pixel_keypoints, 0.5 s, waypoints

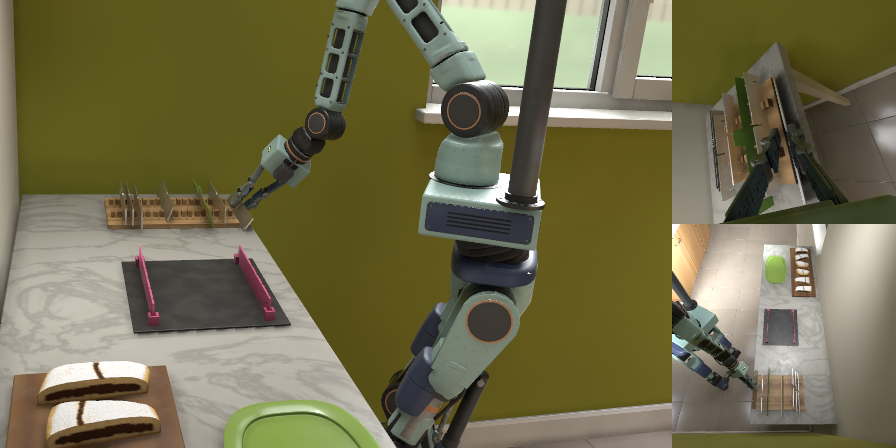R -212 -49 1892, -68 58 45, 74 53 42, 15. Camera 567, 8 -95 -30

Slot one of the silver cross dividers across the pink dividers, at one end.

R433419491397461499410471498
